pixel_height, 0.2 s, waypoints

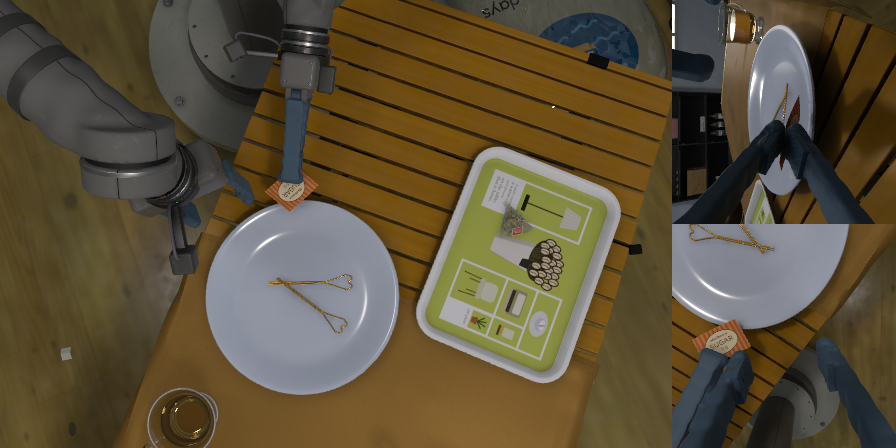R -155 816 164, 14 99 2, -92 13 -37, 60. L -64 881 218, -12 41 -90, 6 91 41, 1. Camera 959, 0 99 16, 100 0 0

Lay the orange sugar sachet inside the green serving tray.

R216201144500499500500 L291170084500499501499
